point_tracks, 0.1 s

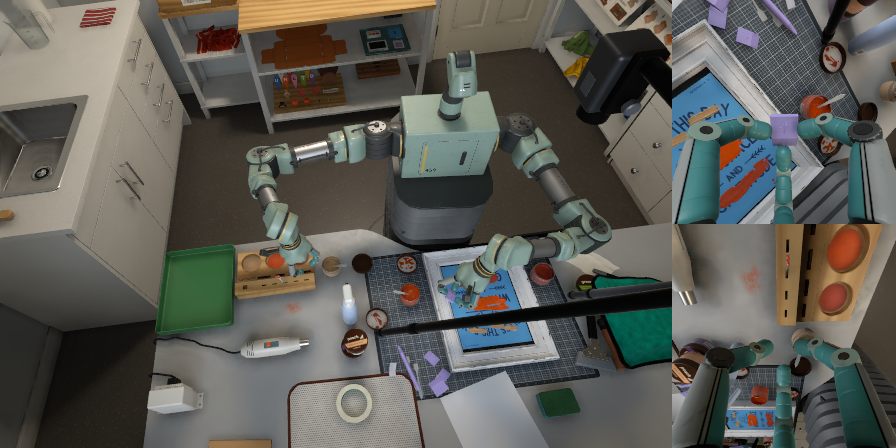R -99 124 1240, 17 51 84, 38 -83 42, 29, tips 0 -22 147, 20 11 147, -19 11 147. L 341 209 1189, -34 58 74, -94 -20 -28, 28, tips 0 24 133, 19 -12 133, -16 -10 132. Base. Camera 1280, -7 -53 -84
0: (292.9, 245.4, 1.139)
1: (299.7, 270.1, 1.230)
2: (306.2, 256.4, 1.250)
3: (0.000, -0.022, 0.147)
4: (0.020, 0.011, 0.147)
5: (-0.019, 0.011, 0.147)
10: (474.3, 273.5, 1.101)
11: (443.1, 292.2, 1.182)
12: (457.0, 294.6, 1.196)
13: (0.000, 0.024, 0.133)
14: (0.019, -0.012, 0.133)
15: (-0.016, -0.010, 0.132)
base: (0.000, 0.000, 0.000)

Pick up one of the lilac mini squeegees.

0: (310.4, 241.2, 1.118)
1: (320.2, 265.6, 1.210)
2: (325.8, 251.2, 1.228)
10: (488.7, 261.2, 1.092)
11: (453.3, 279.1, 1.167)
12: (462.1, 284.9, 1.173)
13: (0.000, 0.020, 0.131)
14: (0.013, -0.008, 0.129)
15: (-0.012, -0.008, 0.130)
